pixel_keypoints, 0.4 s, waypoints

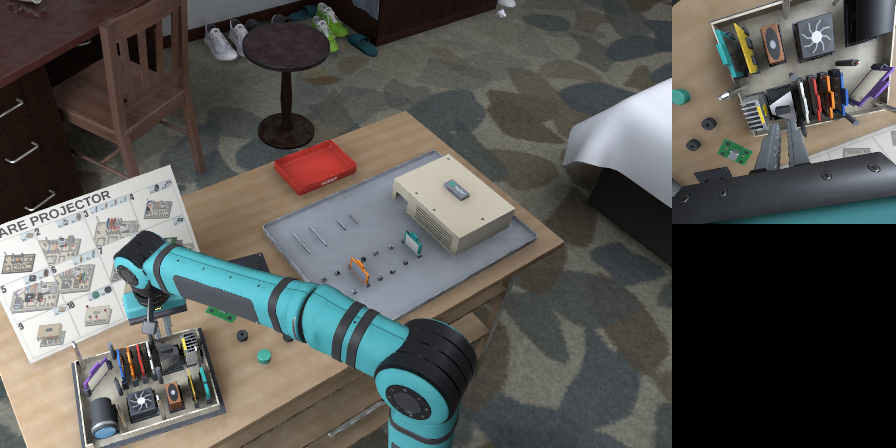R -355 219 1307, -5 69 72, -93 23 -28, 11. Camera 1216, 6 -70 -72

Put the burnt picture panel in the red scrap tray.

R280635489299684489283690489
